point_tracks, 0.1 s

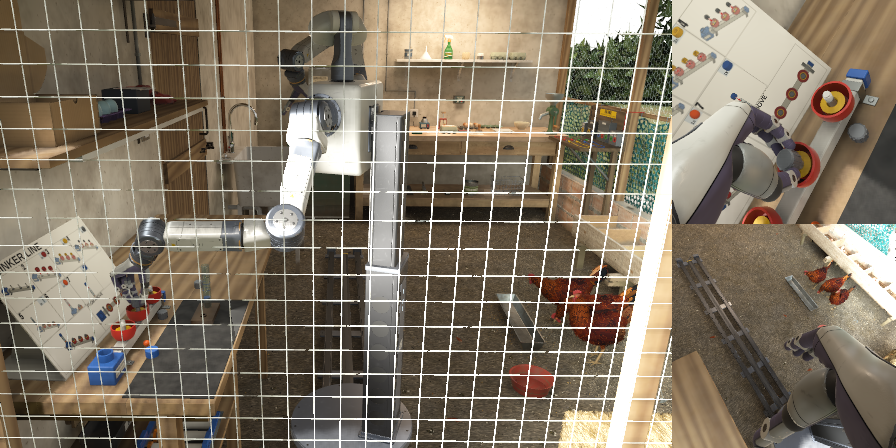R -142 -409 1982, -34 82 47, 81 1 58, 96, tips 15 -12 123, 21 106 124, 4 106 125, -13 107 122, -28 104 102. L -523 196 1401, 0 95 30, 85 16 -51, 20, tips 15 -29 124, 23 -63 125, 6 -64 125, -10 -43 56, -22 -42 51. Base. Camera 1571, 1 -95 -31
0: (307.1, 83.0, 1.926)
1: (283.3, 111.2, 1.948)
2: (310.0, 115.2, 2.015)
3: (0.015, -0.012, 0.123)
4: (0.021, 0.106, 0.124)
5: (0.004, 0.106, 0.125)
6: (-0.013, 0.107, 0.122)
7: (-0.028, 0.104, 0.102)
10: (131.1, 254.7, 1.365)
11: (141.3, 299.2, 1.391)
12: (131.3, 295.7, 1.411)
13: (0.015, -0.029, 0.124)
14: (0.023, -0.063, 0.125)
15: (0.006, -0.064, 0.125)
16: (-0.010, -0.043, 0.056)
17: (-0.022, -0.042, 0.051)
base: (0.000, 0.000, 0.000)

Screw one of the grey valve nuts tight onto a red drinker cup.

0: (307.0, 83.0, 1.926)
1: (283.3, 111.2, 1.948)
2: (309.9, 115.2, 2.016)
10: (130.3, 254.6, 1.362)
11: (136.7, 299.1, 1.389)
12: (134.6, 295.4, 1.409)
13: (0.014, -0.045, 0.119)
14: (0.022, -0.055, 0.122)
15: (0.006, -0.056, 0.121)
17: (-0.021, -0.042, 0.051)
